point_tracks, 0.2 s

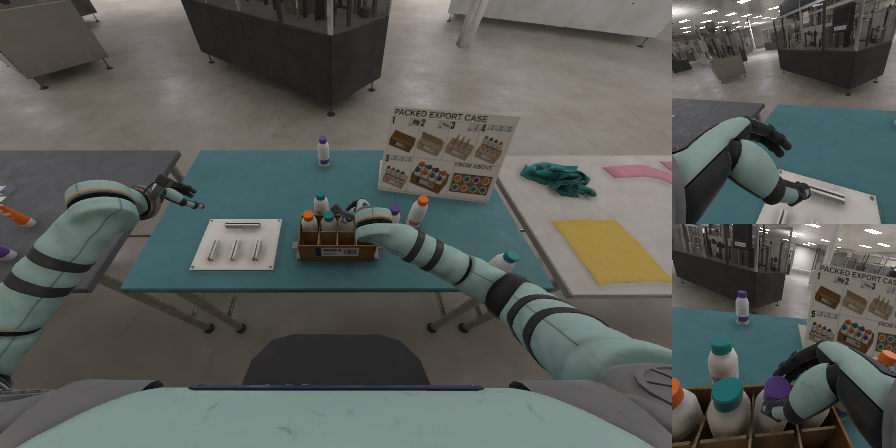R 33 -25 662, -49 26 83, 50 -70 51, 26, tips 13 19 105, 20 57 106, 5 58 106. L -348 -62 552, 43 17 89, 67 60 -44, 44, tips 13 -11 105, 20 -67 105, 5 -68 105. Base. Head 0 53. Camera 650, 0 -59 -81
0: (371.6, 200.3, 0.562)
1: (342.5, 219.8, 0.650)
2: (349.9, 209.2, 0.674)
3: (0.013, 0.019, 0.105)
4: (0.020, 0.057, 0.106)
5: (0.005, 0.058, 0.106)
10: (133.7, 181.4, 0.445)
11: (198.7, 205.2, 0.537)
12: (188.6, 190.9, 0.566)
13: (0.013, -0.011, 0.105)
14: (0.020, -0.067, 0.105)
15: (0.005, -0.068, 0.105)
base: (0.000, 0.000, 0.000)
head: (0.001, 0.926)

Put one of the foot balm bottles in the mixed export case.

0: (371.5, 200.5, 0.562)
1: (342.4, 220.2, 0.650)
2: (350.0, 209.2, 0.674)
3: (0.013, 0.017, 0.105)
5: (0.005, 0.059, 0.105)
10: (133.7, 181.5, 0.445)
11: (198.7, 205.3, 0.537)
12: (188.5, 190.9, 0.566)
